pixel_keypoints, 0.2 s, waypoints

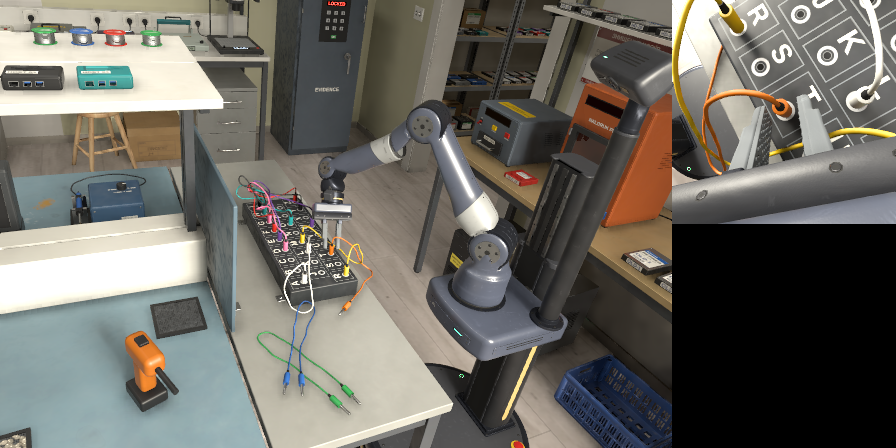R -14 61 1527, -2 100 -7, -98 -3 -19, 26. Base. Camera 924, 12 -85 -52

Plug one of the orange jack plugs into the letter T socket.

R495465501503526502486524501 B500500500
